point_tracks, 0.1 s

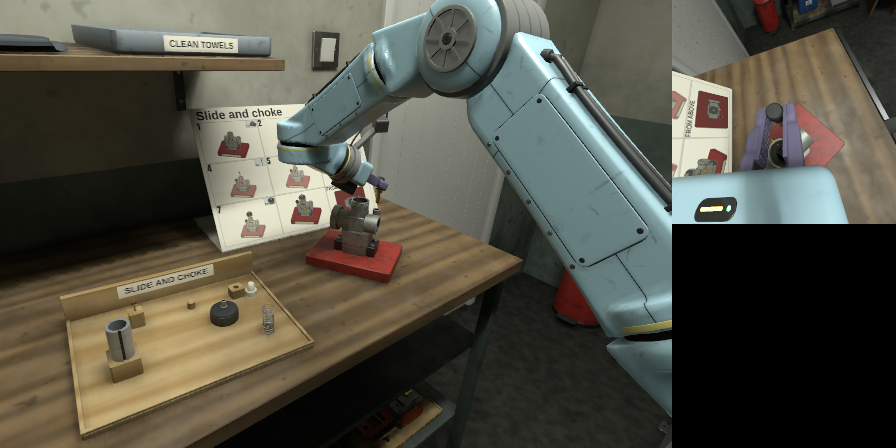R 84 -76 788, 70 29 65, 54 38 -75, 15. Base. Camera 420, 6 -91 -42
0: (335.1, 158.9, 0.709)
1: (373.3, 180.9, 0.801)
2: (384.6, 186.5, 0.775)
base: (0.000, 0.000, 0.000)

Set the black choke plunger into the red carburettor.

0: (334.7, 159.4, 0.710)
1: (375.2, 182.4, 0.796)
2: (381.6, 185.6, 0.781)
